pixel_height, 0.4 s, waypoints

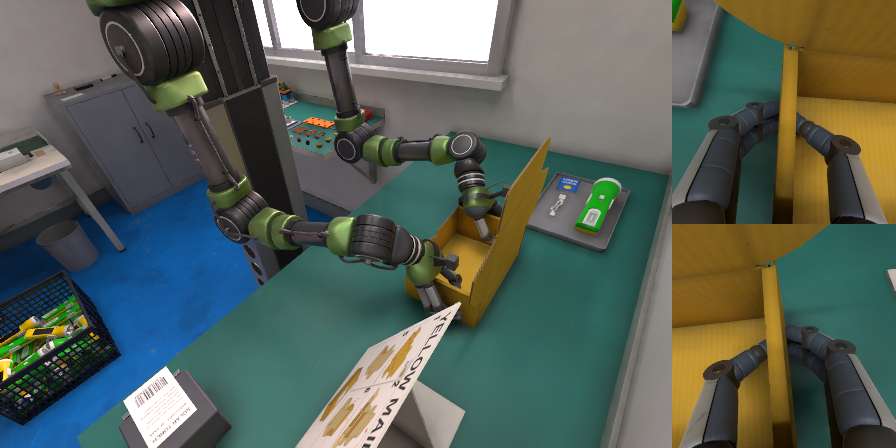R 171 572 394, 47 77 -42, -67 0 -74, 6, tips 0 -14 144, 12 9 146, -12 9 146. L 335 571 578, 48 77 -42, -66 0 -75, 6, tips 0 11 144, 12 -12 147, -12 -12 146. Base. Camera 602, -8 63 77, 99 12 0

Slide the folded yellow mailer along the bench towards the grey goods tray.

R453308029499500500523t500486501i500519500m500518500 L501240030499500500517t500512500i500488499m500489500 B500500500
